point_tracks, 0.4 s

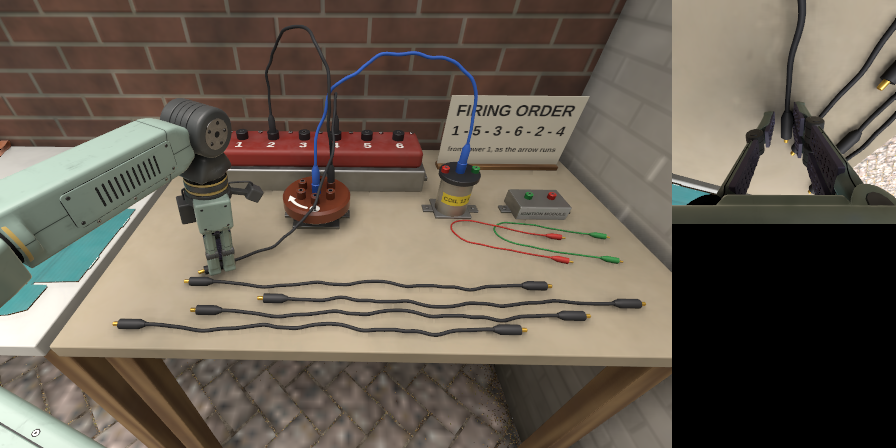R -213 62 600, -9 79 61, 45 57 -68, 24. Base. Camera 1308, 0 -76 -64
0: (209.1, 202.5, 0.527)
1: (216.1, 249.3, 0.615)
2: (221.1, 264.7, 0.585)
base: (0.000, 0.000, 0.000)

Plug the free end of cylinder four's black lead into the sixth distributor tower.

0: (210.2, 205.3, 0.531)
1: (218.2, 255.4, 0.610)
2: (220.5, 262.5, 0.597)
